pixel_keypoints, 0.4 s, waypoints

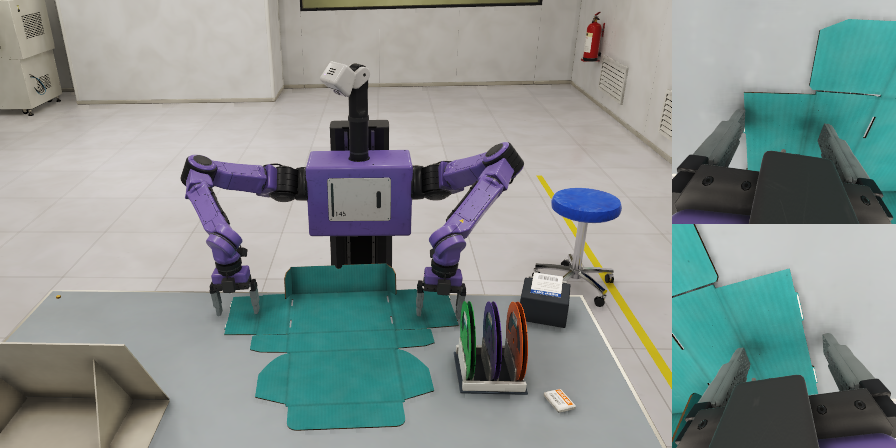R -270 233 1688, 10 90 41, -99 7 10, 94. L 275 234 1647, -4 90 43, -100 -6 5, 94. Base. Camera 1744, -3 -91 -42

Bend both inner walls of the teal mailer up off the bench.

R394556491422611493381616489 L607552502581609500623612504
